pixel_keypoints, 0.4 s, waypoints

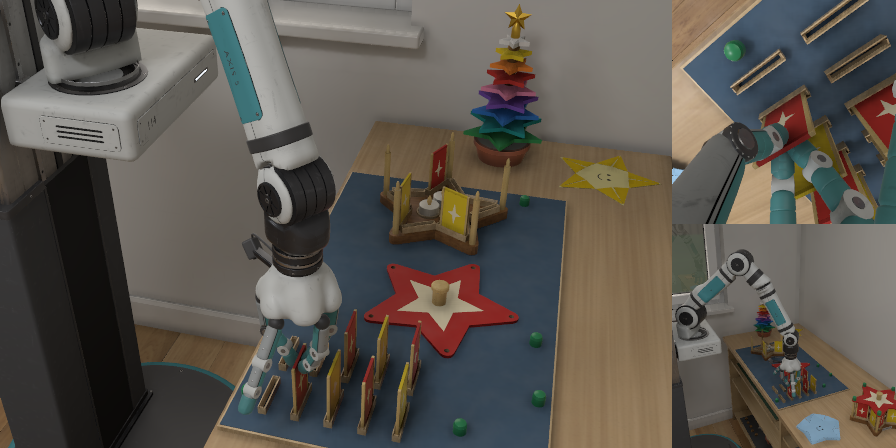R -46 171 1038, -1 84 55, 97 15 -21, 3, tips 0 -9 147, 106 -34 135, 6 8 149, -7 8 148, -105 -34 136. Base. Camera 1561, 0 -84 -54

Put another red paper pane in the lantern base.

R462565489457676490471680491t500504498i496501502m495494496r504496497l501500501
